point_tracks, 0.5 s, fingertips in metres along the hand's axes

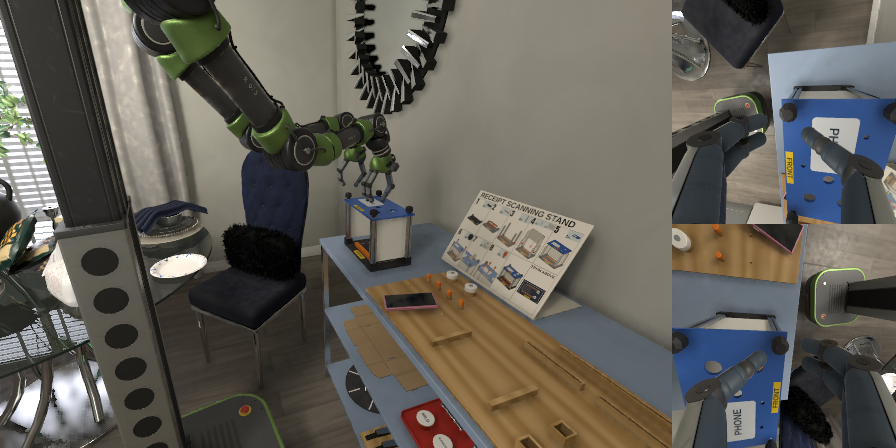R 138 -90 1115, -14 96 25, -86 1 -51, 37, tips 0 -28 145, 12 26 146, -12 26 147. L 56 -169 1338, -17 94 30, 97 10 23, 37, tips 0 28 145, 12 -26 146, -12 -27 147. Base. Camera 582, -2 -94 -34
0: (381.9, 161.0, 1.085)
1: (382.1, 196.8, 1.130)
2: (368.8, 196.2, 1.101)
3 thumb: (0.000, -0.028, 0.145)
4 index: (0.012, 0.026, 0.146)
5 middle: (-0.012, 0.026, 0.147)
10: (354.3, 151.9, 1.302)
11: (355.4, 182.4, 1.345)
12: (342.0, 180.5, 1.331)
13 thumb: (0.000, 0.028, 0.145)
14 index: (0.012, -0.026, 0.146)
15 middle: (-0.012, -0.027, 0.147)
base: (0.000, 0.000, 0.000)

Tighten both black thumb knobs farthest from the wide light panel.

0: (380.1, 161.1, 1.091)
1: (380.2, 196.7, 1.135)
2: (366.9, 196.1, 1.105)
5 middle: (-0.012, 0.027, 0.147)
10: (353.5, 151.8, 1.308)
11: (354.6, 182.1, 1.351)
12: (341.1, 180.3, 1.337)
14 index: (0.012, -0.027, 0.146)
